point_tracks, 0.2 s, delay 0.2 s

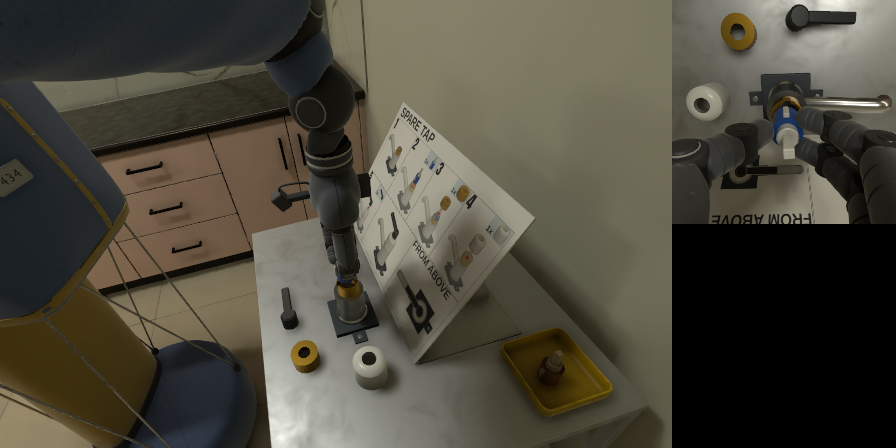R 14 60 576, 12 77 63, -15 -62 77, 17, tips 0 -21 176, 15 20 178, -15 19 178. Base. Camera 561, -12 -76 -63
0: (335.0, 200.0, 0.500)
1: (345.5, 268.2, 0.561)
2: (341.7, 252.1, 0.590)
3: (0.000, -0.021, 0.176)
4: (0.015, 0.020, 0.178)
5: (-0.015, 0.019, 0.178)
base: (0.000, 0.000, 0.000)

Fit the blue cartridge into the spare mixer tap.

0: (334.2, 201.4, 0.501)
1: (344.4, 266.0, 0.568)
2: (342.0, 256.2, 0.586)
3: (0.000, -0.008, 0.171)
4: (0.015, 0.010, 0.175)
5: (-0.015, 0.008, 0.174)
